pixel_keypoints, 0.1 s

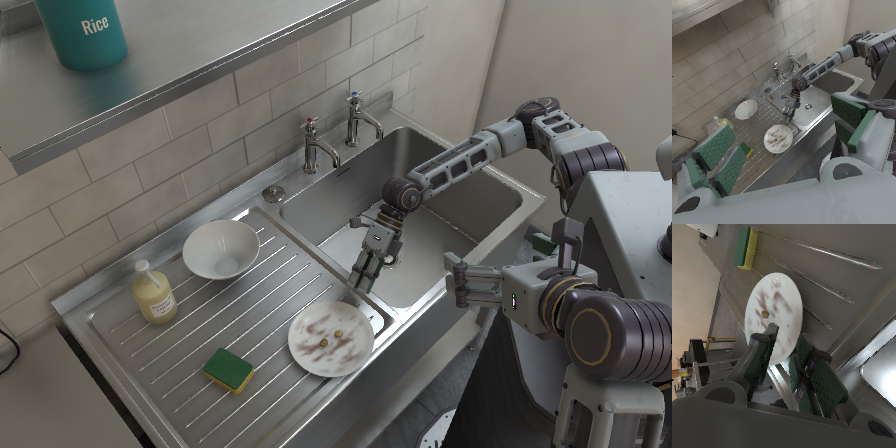R 57 140 1285, -42 90 10, 33 5 94, 26. L 203 48 701, -23 -23 94, 96 -19 19, 112. Camera 1414, 1 -66 -75

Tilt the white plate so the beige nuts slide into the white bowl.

R542529506517598505523597505 L711603500700539500608569500
